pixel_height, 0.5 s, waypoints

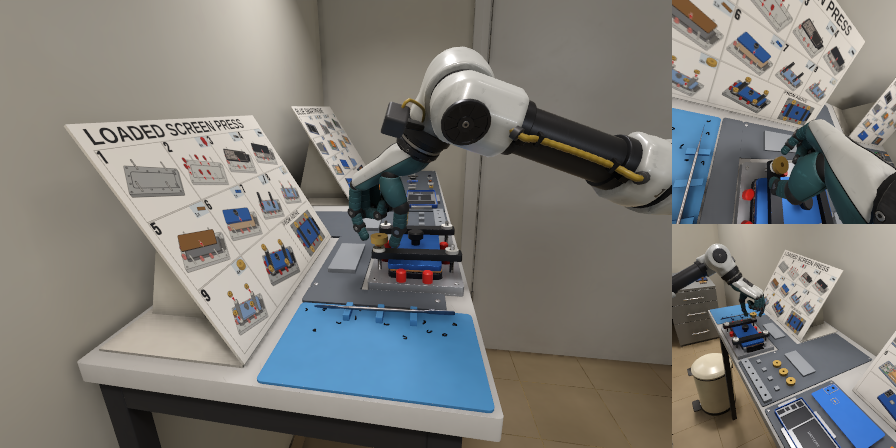R 53 176 482, 2 100 3, -75 0 66, 23, tips 15 20 124, 15 73 125, 7 43 74, -10 40 65, -22 39 59. Base. Camera 240, -2 31 95, 100 6 0

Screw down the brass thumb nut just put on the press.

R399235064498500504501t500500500i500499500m500500500r500500501l500500500
